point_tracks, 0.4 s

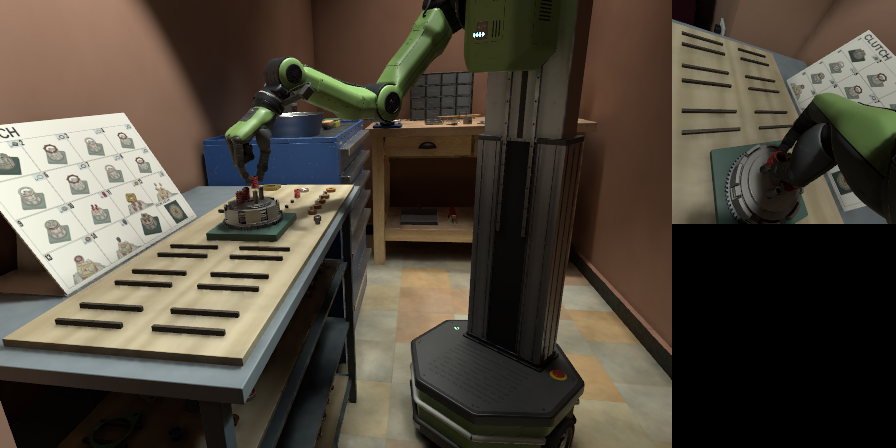R -171 -98 862, 5 95 31, -78 23 -58, 4, tips 15 33 124, 16 58 125, 6 45 62, -11 43 56. Base. Camera 1121, -5 -95 -31
0: (245.0, 114.9, 0.825)
1: (256.8, 174.3, 0.869)
2: (246.3, 176.2, 0.855)
3: (0.015, 0.033, 0.124)
4: (0.016, 0.058, 0.125)
5: (0.006, 0.045, 0.062)
6: (-0.011, 0.043, 0.056)
base: (0.000, 0.000, 0.000)

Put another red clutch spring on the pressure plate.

0: (244.3, 123.7, 0.829)
1: (255.1, 182.5, 0.872)
2: (246.3, 184.2, 0.860)
3: (0.016, 0.043, 0.121)
4: (0.017, 0.048, 0.122)
6: (-0.011, 0.043, 0.055)
